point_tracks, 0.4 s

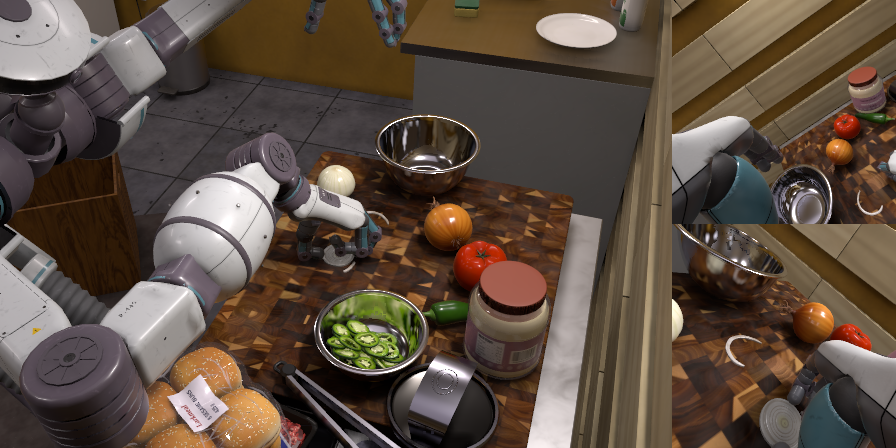R 4 59 1305, 2 77 64, 100 -6 4, 28, tips 24 24 134, 25 92 135, 8 54 93. L 25 -327 1260, 2 77 64, -94 -20 28, 119, tips 21 14 152, 30 -130 154, 6 -130 154. Camera 920, -2 -77 -64
0: (335.9, 203.1, 1.228)
1: (323.5, 257.9, 1.304)
2: (351.0, 256.1, 1.306)
3: (0.024, 0.024, 0.134)
4: (0.025, 0.092, 0.135)
5: (0.008, 0.054, 0.093)
10: (349.3, -42.1, 1.183)
11: (311.7, 23.5, 1.279)
12: (389.7, 34.2, 1.241)
13: (0.021, 0.014, 0.152)
14: (0.030, -0.130, 0.154)
15: (0.006, -0.130, 0.154)

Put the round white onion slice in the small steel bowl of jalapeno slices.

0: (336.1, 201.9, 1.226)
1: (327.9, 256.5, 1.303)
2: (346.6, 255.4, 1.304)
3: (0.025, 0.027, 0.134)
4: (0.025, 0.088, 0.135)
5: (0.008, 0.054, 0.085)
10: (349.5, -41.9, 1.183)
11: (311.9, 23.7, 1.279)
12: (390.0, 34.4, 1.241)
